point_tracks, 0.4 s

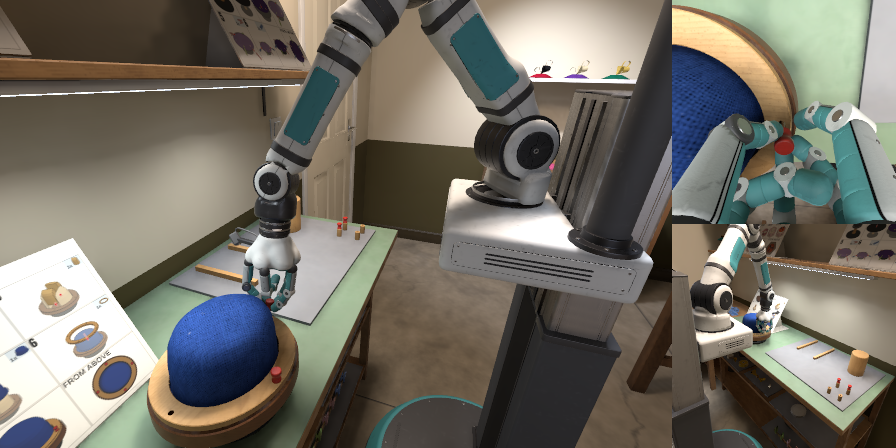R -132 162 687, -9 96 26, 98 5 17, 8, tips 0 -15 146, 28 -9 146, 8 8 146, -5 8 146, 20 7 93. Base. Camera 1349, 2 -92 -40
0: (272.8, 247.1, 0.656)
1: (263.2, 302.6, 0.684)
2: (277.0, 302.7, 0.689)
3: (0.000, -0.015, 0.146)
4: (0.028, -0.009, 0.146)
5: (0.008, 0.008, 0.146)
6: (-0.005, 0.008, 0.146)
7: (0.020, 0.007, 0.093)
base: (0.000, 0.000, 0.000)

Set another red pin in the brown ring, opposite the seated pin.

0: (273.4, 249.2, 0.657)
1: (265.6, 304.5, 0.686)
2: (275.6, 304.6, 0.690)
3: (0.000, -0.011, 0.146)
5: (0.000, 0.001, 0.141)
6: (0.002, 0.001, 0.141)
7: (0.020, 0.008, 0.093)
